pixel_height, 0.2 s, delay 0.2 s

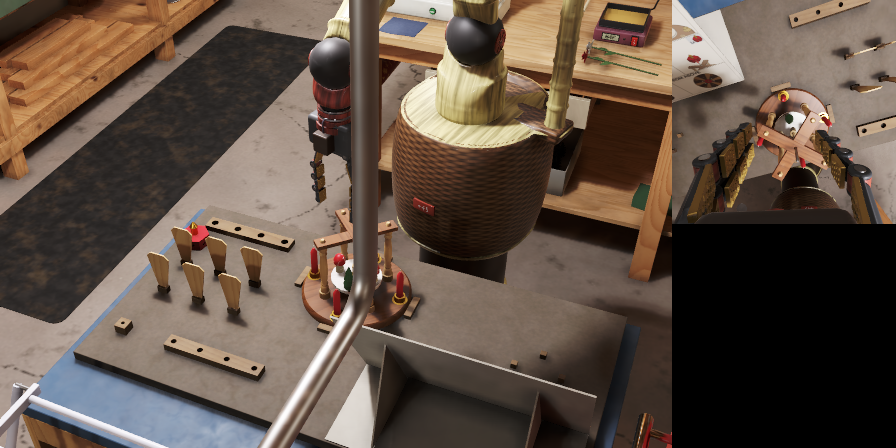R -17 927 1243, 1 100 0, -78 1 62, 76. Base. Camera 1245, -2 62 79, 100 3 0

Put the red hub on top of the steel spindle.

R285185321500499500500 B500500500
